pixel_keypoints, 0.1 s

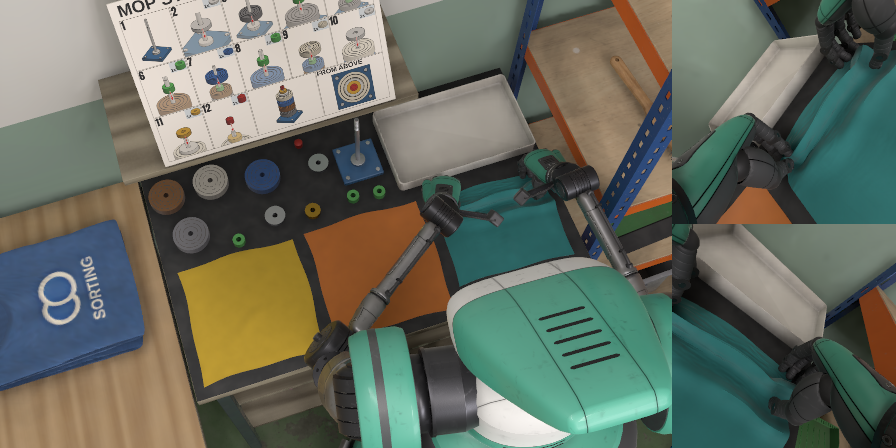R 414 -83 1876, 5 41 91, -32 -86 40, 36, tips 15 24 125, 21 76 126, 4 73 126, -13 65 122, -28 68 109. L 234 -30 1860, 5 40 92, -13 91 -39, 0, tips 16 -44 123, 22 -56 126, 4 -57 124, -12 -50 122, -28 -52 109. Base. Camera 1709, -4 -41 -91

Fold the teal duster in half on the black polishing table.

R702403502698457503688430501t500505499i500496499m500494499r500494500l501495500 L613441502609485502610472502t504470483i497524489m501507497r500500500l500500500 B500500500
